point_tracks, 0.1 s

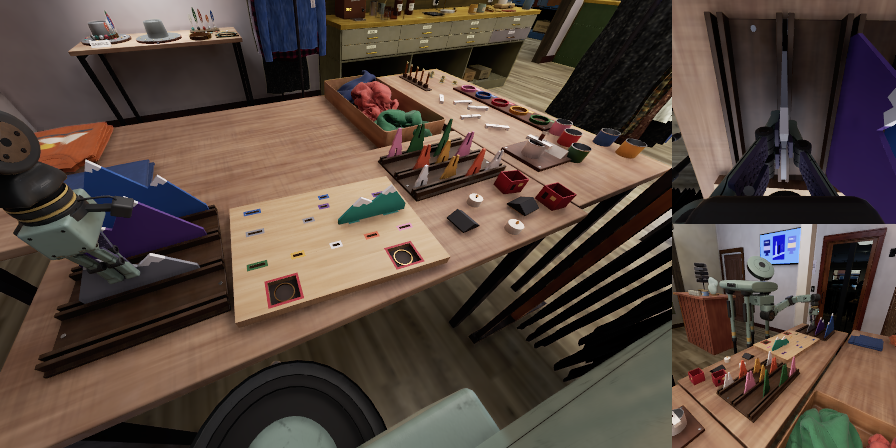R -385 81 437, 0 69 73, -40 -67 63, 5. Base. Camera 1308, 0 -68 -73
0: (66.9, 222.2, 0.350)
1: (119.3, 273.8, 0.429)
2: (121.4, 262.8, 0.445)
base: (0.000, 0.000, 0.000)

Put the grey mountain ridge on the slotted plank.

0: (60.5, 216.9, 0.342)
1: (115.4, 269.3, 0.423)
2: (117.3, 260.4, 0.435)
